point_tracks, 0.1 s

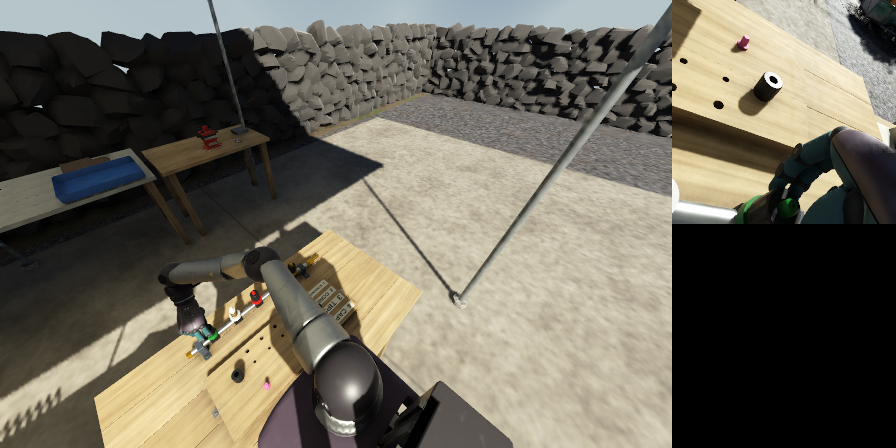R -460 377 801, 2 73 68, 46 60 -65, 24, tips 9 26 123, 24 65 125, 6 65 125, -10 43 56, -22 42 50. Base. Camera 887, 0 -74 -68
0: (191.0, 313.4, 0.719)
1: (205.9, 323.0, 0.816)
2: (207.0, 334.3, 0.787)
3: (0.009, 0.026, 0.123)
4: (0.024, 0.065, 0.125)
5: (0.006, 0.065, 0.125)
6: (-0.010, 0.043, 0.056)
7: (-0.022, 0.042, 0.050)
base: (0.000, 0.000, 0.000)

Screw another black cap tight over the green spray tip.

0: (191.3, 313.0, 0.719)
1: (205.8, 324.8, 0.810)
2: (207.5, 331.7, 0.793)
3: (0.022, 0.056, 0.113)
4: (0.022, 0.049, 0.120)
5: (0.005, 0.052, 0.120)
6: (-0.010, 0.042, 0.056)
7: (-0.021, 0.041, 0.051)
base: (0.000, 0.000, 0.001)
